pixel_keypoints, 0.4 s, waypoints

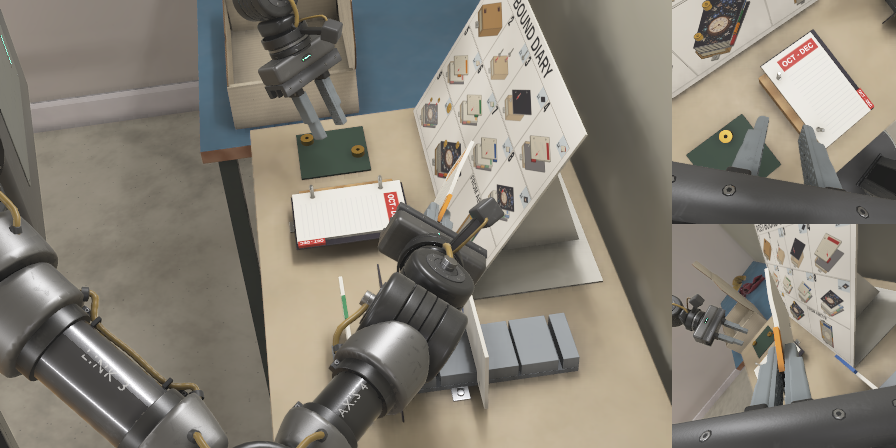R 118 -9 1255, 13 -39 91, 87 49 8, 4. L -11 -146 1566, 42 83 36, -69 55 -48, 32. Base. Camera 1100, -9 -72 -69

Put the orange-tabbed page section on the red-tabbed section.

R498532591523447572533465573 L456240500 B500500500
